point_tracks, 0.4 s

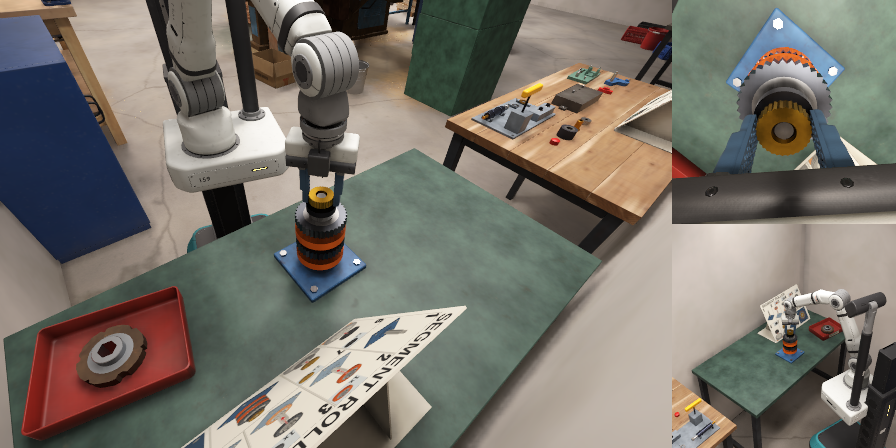R -26 -50 570, -5 70 72, 99 14 -6, 45. Camera 569, 5 -70 -71
0: (322.2, 136.0, 0.484)
1: (302.9, 193.0, 0.571)
2: (338.2, 197.6, 0.568)

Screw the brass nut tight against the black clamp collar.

0: (322.2, 136.4, 0.484)
1: (314.2, 187.2, 0.585)
2: (328.1, 205.2, 0.552)
